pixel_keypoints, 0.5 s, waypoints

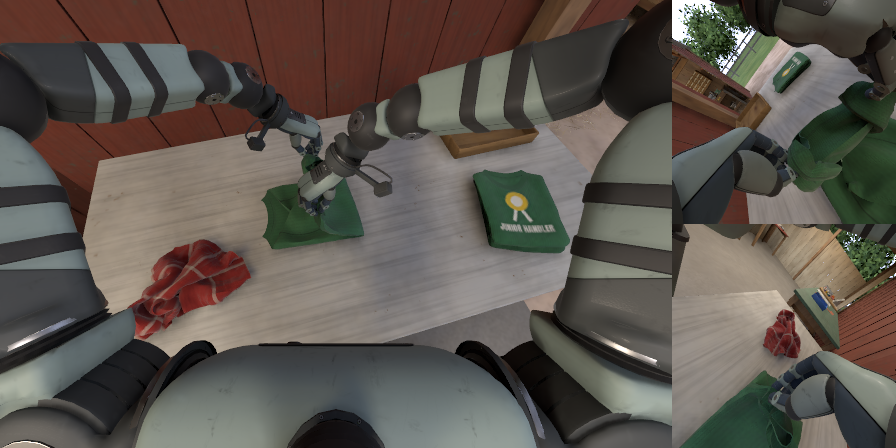R -35 -31 531, 0 47 88, -96 26 -14, 0, tips 13 35 104, 17 48 106, 3 47 105, -11 42 102. L -66 -162 595, -1 47 88, -97 21 -12, 0, tips 13 -37 103, 17 -50 105, 3 -45 103, -10 -43 102. Base. Head 0 62. Camera 1412, 0 -47 -88

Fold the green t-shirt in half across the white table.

R462438557474486547465490546t501514494i500488496m500497499r500499500 L452348555456409546464407545t501489495i499511496m500499500r500500500
